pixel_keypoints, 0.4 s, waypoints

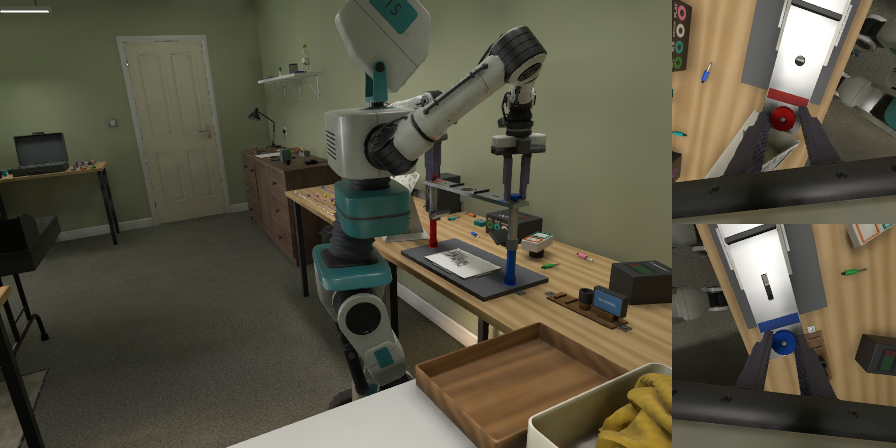R 499 -80 1190, 7 95 30, 100 -6 -4, 30. L 347 -174 1525, 7 95 29, -66 27 -70, 41. Base. Camera 576, -7 -95 -29

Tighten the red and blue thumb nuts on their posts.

R678391499664457497687453502 L595375500592428499598424501 B500500500
